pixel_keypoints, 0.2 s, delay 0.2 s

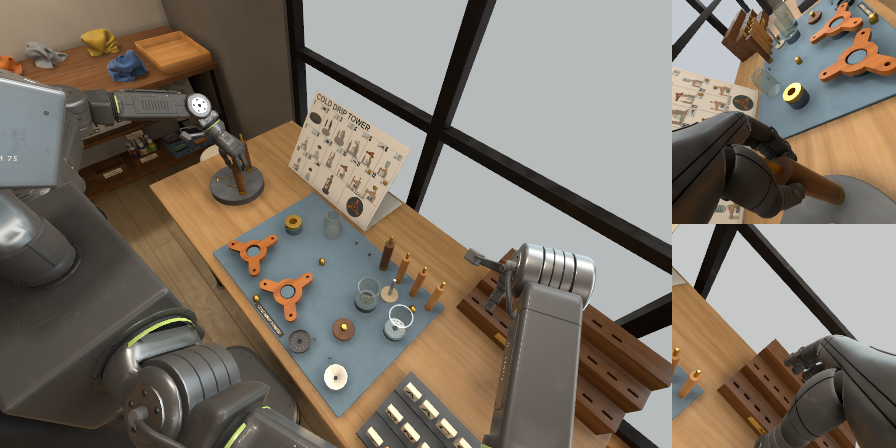R 292 108 545, -3 62 78, 66 -58 49, 81, tips 13 -10 103, 18 89 104, 3 90 105, -11 90 102, -24 88 86. L -322 -179 991, -5 61 79, -91 -36 22, 19, tips 13 -25 104, 20 -56 105, 6 -56 105, -9 -35 48, -18 -35 43. Base. Camera 820, 3 -62 -78

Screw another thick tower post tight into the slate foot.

R701532500652620500675562500 L390368501398412502400419498t502484494i498511497m499509497r500500500l500500500 B500500500
